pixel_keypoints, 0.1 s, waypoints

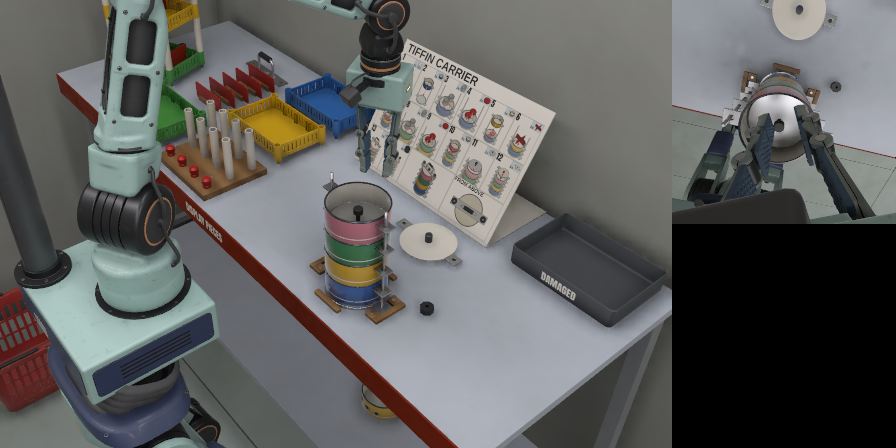R 70 -108 1303, 0 77 64, 93 23 -29, 28. Base. Camera 1011, 0 -78 -63

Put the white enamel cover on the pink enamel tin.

R574335560557416557583424557 B501501499
